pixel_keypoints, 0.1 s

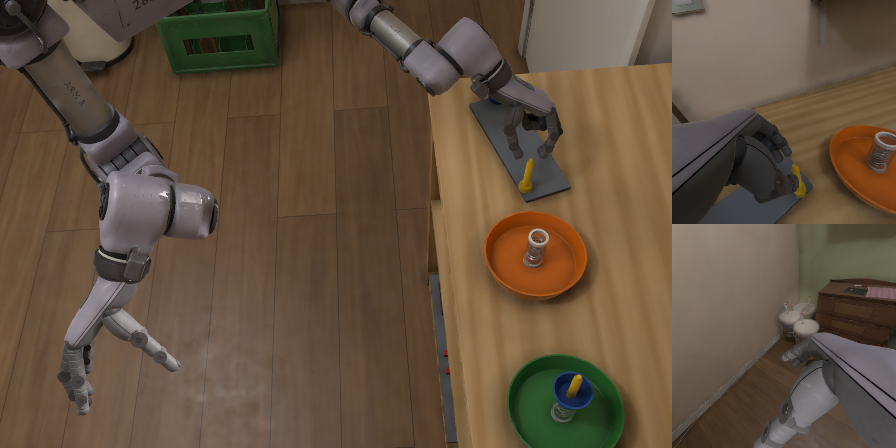R -257 194 912, 38 87 31, -92 40 -2, 96, tips 15 -12 123, 26 105 124, 5 106 125, -16 106 122, -40 102 103. L 341 -128 1299, 12 85 51, -99 8 9, 25, tips 15 -27 124, 22 -67 125, 5 -67 125, -11 -40 66, -27 -37 60. Base. Camera 1132, -8 -56 -82

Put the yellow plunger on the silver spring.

R244612500334706500248762500 L691316515680411514701409514t500494500i500504500m500504500r500500500l500500500 B500500500
